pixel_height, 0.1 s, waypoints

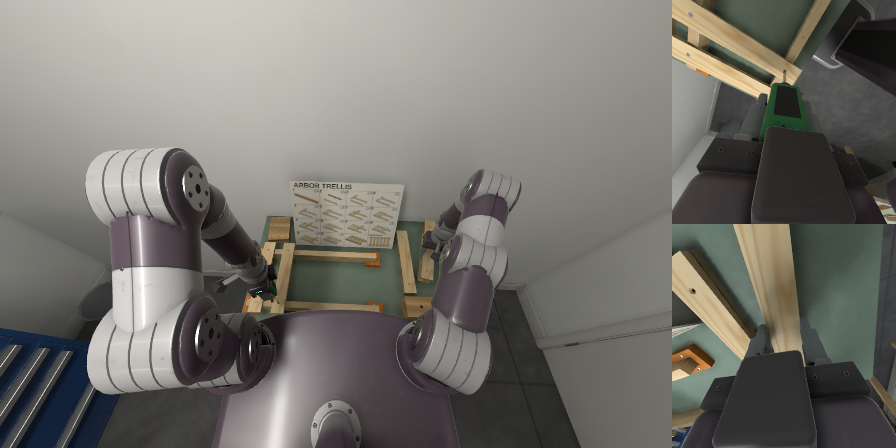R 374 846 430, 1 100 0, 96 -1 -27, 44. L -208 685 234, -1 100 0, 29 1 -96, 46. Base. Camera 905, 0 83 56, 100 0 0

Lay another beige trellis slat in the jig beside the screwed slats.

R428252059500500500490 L267289209500501500490 B500500500
